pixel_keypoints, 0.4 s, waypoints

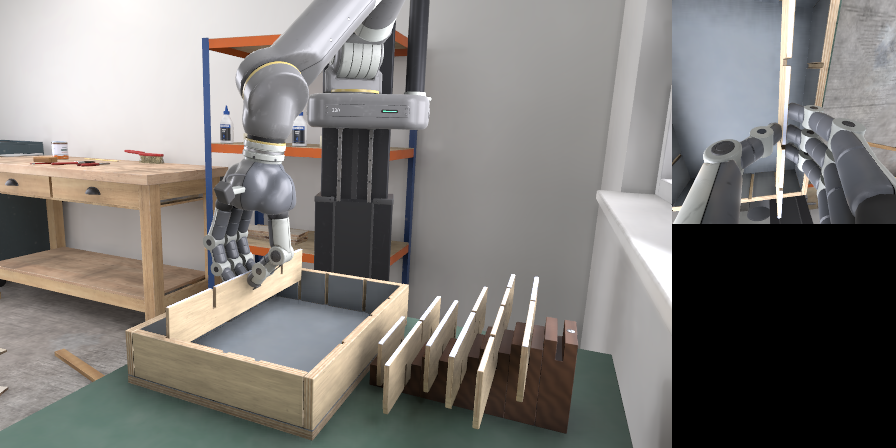R -134 74 748, -16 96 25, -90 -25 37, 0, tips 0 -13 175, 30 10 177, 0 10 177, -30 10 177. Camera 332, 3 -98 -19

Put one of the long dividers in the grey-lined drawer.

R422462501418577501407571501t500526486i500486494m500486494r500486494
